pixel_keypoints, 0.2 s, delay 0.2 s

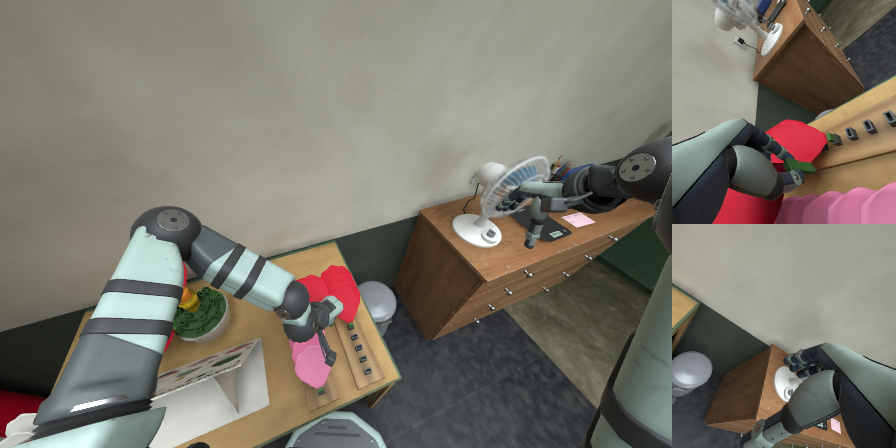R 345 -1 432, 0 71 71, 3 -71 71, 81, tips 13 -10 103, 18 89 104, 3 90 105, -11 90 102. L -14 269 630, -9 65 75, -64 53 -55, 4, tips 13 -28 104, 13 -51 105, 6 -37 53, -8 -35 48. Base. Camera 825, 0 -71 -71

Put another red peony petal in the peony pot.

R720416502 L475603458471639457473630454t501487495i503515494m500500499r500499499 B500500500
